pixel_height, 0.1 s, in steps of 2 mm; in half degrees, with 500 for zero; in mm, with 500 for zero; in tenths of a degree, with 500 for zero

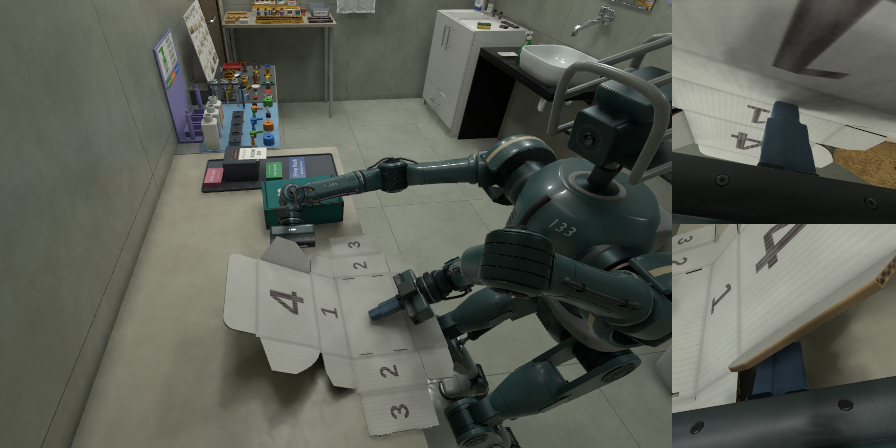R -85 680 614, 10 46 -88, -99 0 -11, 0. L 105 707 520, -85 51 -15, 21 6 -98, 0. Base. Camera 1525, 1 65 76, 100 -2 0

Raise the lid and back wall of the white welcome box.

R300265434493495499500 L375317402500500495500 B500500500
